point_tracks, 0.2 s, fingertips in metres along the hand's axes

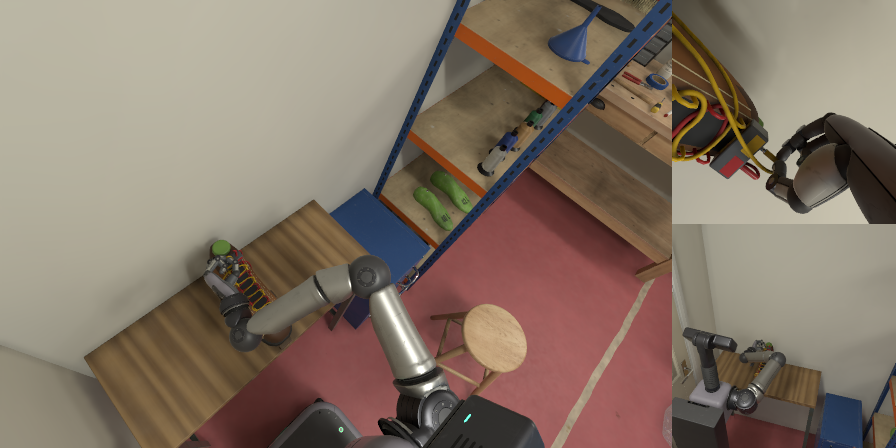R -263 76 861, 15 -81 56, -95 -27 -14, 0, tips 14 33 90, 16 45 92, 6 38 53, -9 36 47. Base. Camera 1043, 17 -51 -84
0: (209.1, 301.0, 0.793)
1: (230.4, 255.6, 0.862)
2: (222.2, 253.4, 0.859)
3 thumb: (0.014, 0.033, 0.090)
4 index: (0.016, 0.045, 0.092)
5 middle: (0.006, 0.038, 0.053)
6 ring: (-0.009, 0.036, 0.047)
base: (0.000, 0.000, 0.000)

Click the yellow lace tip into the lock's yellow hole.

0: (209.6, 301.4, 0.798)
1: (230.7, 256.2, 0.867)
2: (222.5, 254.1, 0.865)
3 thumb: (0.017, 0.048, 0.080)
4 index: (0.019, 0.030, 0.081)
